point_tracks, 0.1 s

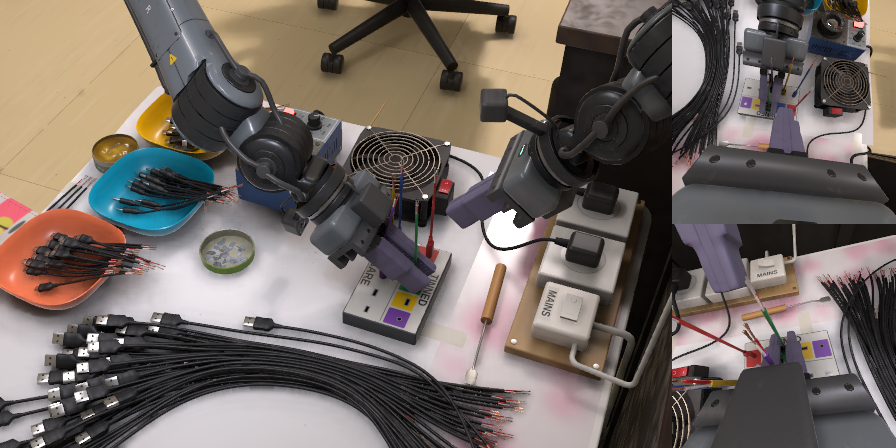R 91 56 996, 75 64 20, -38 65 -66, 11. L 135 -13 943, -58 38 72, 38 -65 66, 0. Base. Camera 780, -2 -71 -70
0: (336.3, 203.9, 0.971)
1: (421.1, 263.6, 1.006)
2: (412.3, 282.7, 0.986)
10: (548.9, 161.3, 0.857)
11: (465.6, 204.3, 0.950)
12: (460.2, 216.5, 0.937)
base: (0.000, 0.000, 0.000)

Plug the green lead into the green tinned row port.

0: (335.7, 207.1, 0.976)
1: (417.8, 270.3, 1.008)
2: (412.0, 282.7, 0.994)
10: (548.5, 161.0, 0.857)
11: (465.3, 203.9, 0.950)
12: (459.8, 216.2, 0.937)
